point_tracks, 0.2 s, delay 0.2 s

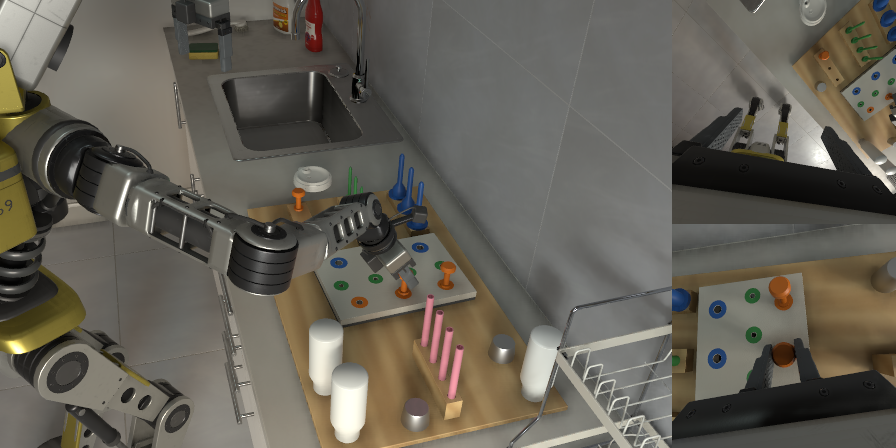R 134 98 1364, 45 57 69, 43 54 -73, 29. L -253 -324 1382, -2 81 59, 77 39 -51, 110. Base. Camera 949, 2 -81 -58
0: (380.0, 239.7, 1.282)
1: (399.2, 267.4, 1.382)
2: (412.0, 282.4, 1.347)
10: (197.9, -7.3, 1.312)
11: (226.8, 64.3, 1.349)
12: (181.2, 46.0, 1.416)
base: (0.000, 0.000, 0.000)

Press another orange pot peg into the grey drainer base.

0: (379.8, 247.4, 1.292)
1: (402.1, 278.9, 1.382)
2: (407.4, 285.1, 1.367)
10: (198.9, -6.9, 1.313)
11: (227.6, 64.6, 1.350)
12: (182.0, 46.3, 1.416)
